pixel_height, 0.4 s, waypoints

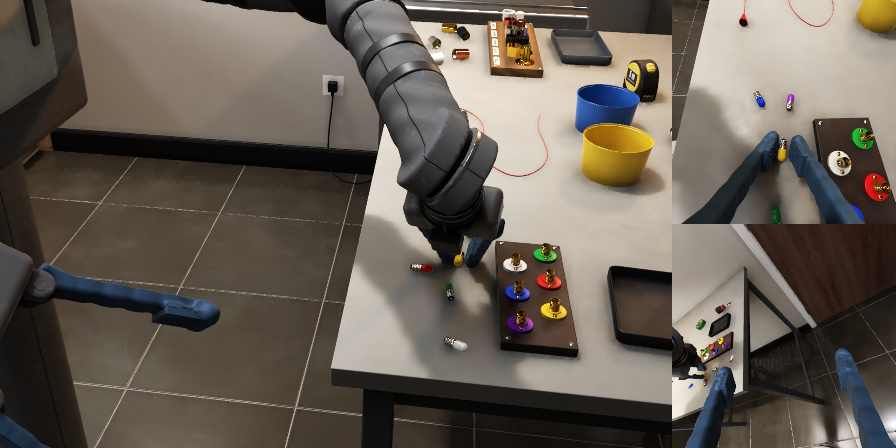R -108 375 370, 79 60 11, -19 42 -89, 124. L 159 528 792, 21 79 58, 94 0 -33, 14. Camera 547, 1 53 85, 100 -1 0

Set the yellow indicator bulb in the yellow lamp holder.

R167407171 L460248021500500500494
